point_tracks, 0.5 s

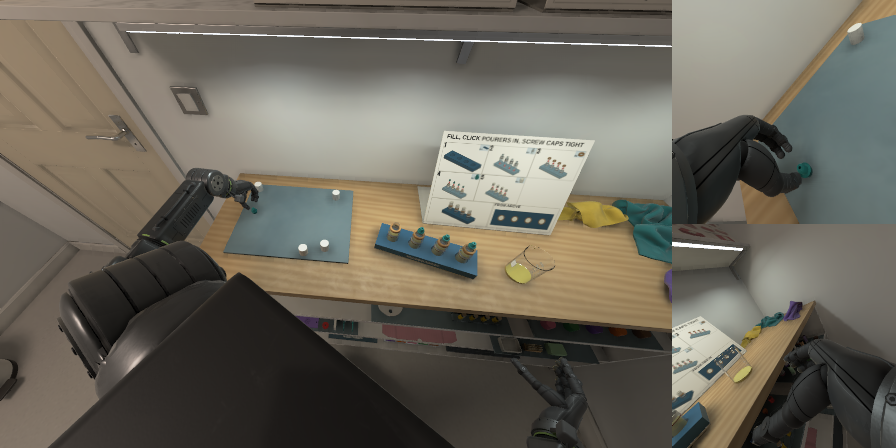R 431 295 474, 2 -54 84, 100 2 -1, 81, tips 13 -10 103, 18 89 104, 4 90 105, -11 90 102, -24 88 86. L -296 -73 778, 0 61 79, -31 75 -58, 27, tips 13 -20 104, 20 -59 105, 5 -59 105, -8 -34 55, -18 -33 50. Base. Head 36 52. Camera 1475, 0 -61 -79
0: (593.0, 439.1, 0.373)
1: (514.9, 362.0, 0.475)
2: (562.7, 363.1, 0.474)
3: (0.013, -0.010, 0.103)
4: (0.018, 0.089, 0.104)
5: (0.004, 0.090, 0.105)
6: (-0.011, 0.090, 0.102)
7: (-0.024, 0.088, 0.086)
10: (237.9, 175.0, 0.683)
11: (246.2, 206.7, 0.764)
12: (253.4, 197.3, 0.791)
13: (0.013, -0.020, 0.104)
14: (0.020, -0.059, 0.105)
15: (0.005, -0.059, 0.105)
16: (-0.008, -0.034, 0.055)
17: (-0.018, -0.033, 0.050)
base: (0.000, 0.000, 0.000)
head: (0.626, 0.910)

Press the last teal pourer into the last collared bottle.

0: (593.0, 439.0, 0.373)
1: (514.9, 362.0, 0.475)
2: (562.7, 363.0, 0.474)
10: (241.4, 181.6, 0.701)
11: (249.1, 212.1, 0.781)
12: (256.1, 202.7, 0.809)
14: (0.020, -0.058, 0.105)
15: (0.005, -0.058, 0.105)
